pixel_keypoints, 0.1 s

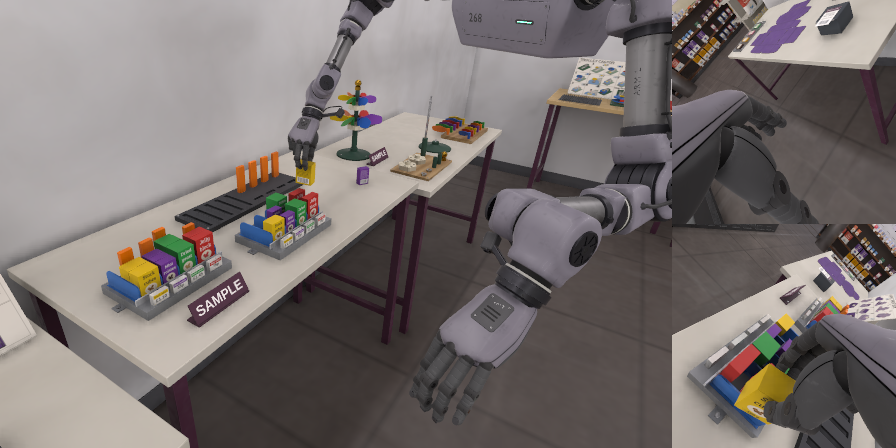R -92 -188 1341, -8 87 49, -36 43 -82, 29, tips 15 23 124, 22 67 126, 5 68 125, -12 43 56, -28 40 51. L 158 202 567, -4 88 47, 86 -21 47, 96, tips 15 12 123, 26 -105 124, 5 -106 125, -16 -106 122, -40 -102 103. Base. Camera 660, 4 -88 -47

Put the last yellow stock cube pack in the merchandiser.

R471352500472406495467411505t502513497i499492498m500495499r500500500l500499500 L636620500 B500500500
